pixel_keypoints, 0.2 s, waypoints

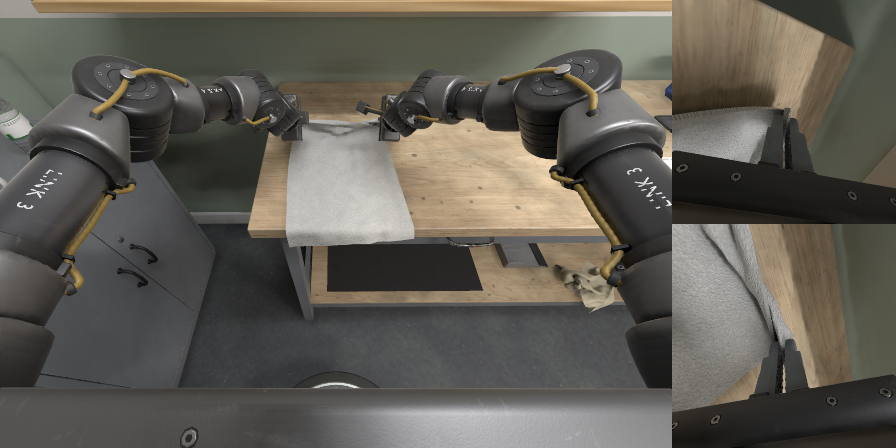R 135 -300 803, -8 -28 96, 4 -96 -28, 5. L -109 -301 804, 9 -28 96, -3 -96 -28, 5. Base. Head 0 54. Camera 675, 0 -58 -81

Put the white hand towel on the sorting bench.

R557339492545350492546341495 L451339492461341495462349492 B500500500
